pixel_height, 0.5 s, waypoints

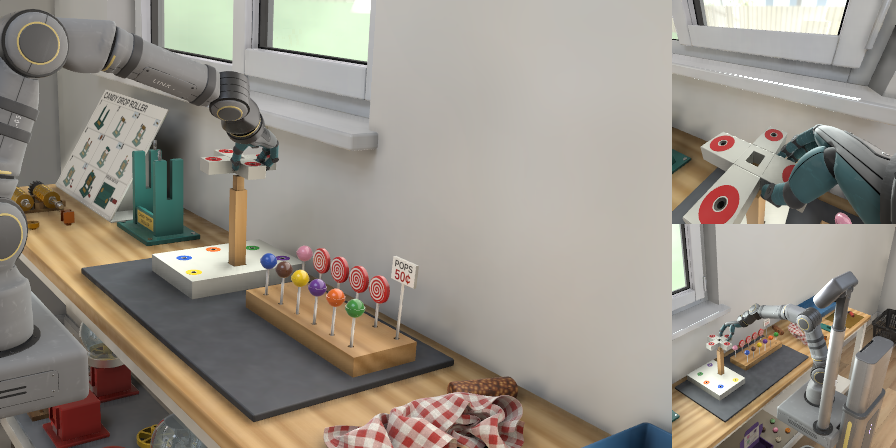R -145 301 1479, -35 79 50, 82 1 57, 31, tips 13 16 105, 18 59 105, 3 59 105. Base. Camera 546, 1 26 96, 100 -5 0

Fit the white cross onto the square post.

R247167239498499496485t502523494i500487496m500491498 B500500500
